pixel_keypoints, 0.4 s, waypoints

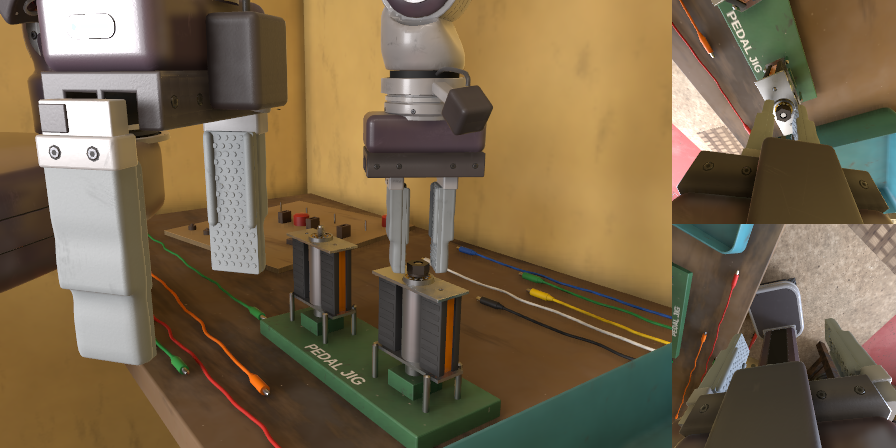R -68 26 271, 1 97 25, -29 24 -93, 94. L 72 28 519, 0 97 25, 100 -1 2, 25. Base. Camera 304, -1 -97 -25

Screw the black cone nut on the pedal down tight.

L586338498591543506571548493 B500500500
